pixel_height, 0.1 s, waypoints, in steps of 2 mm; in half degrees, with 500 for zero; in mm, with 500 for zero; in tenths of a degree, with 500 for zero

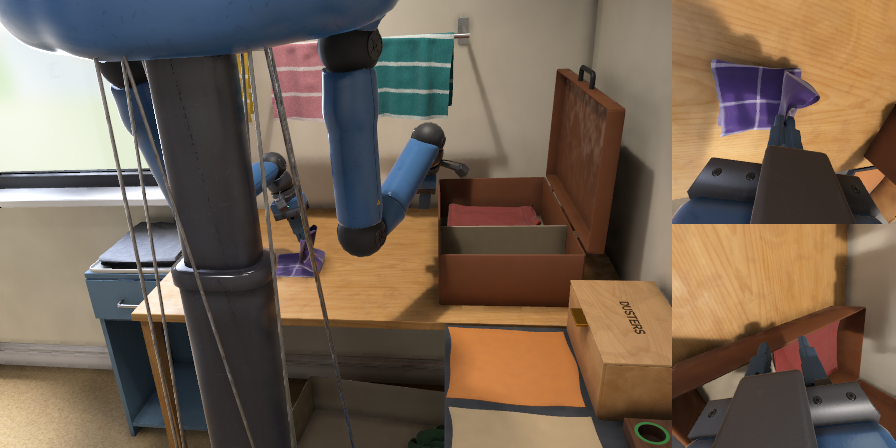R 192 535 1435, 2 84 54, 14 -53 83, 41. L -147 659 1518, 28 96 -2, 94 -28 -18, 3. Base. Camera 1516, -3 38 92, 100 8 0

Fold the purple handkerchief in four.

R423196490 L297238424500500500497 B500500500
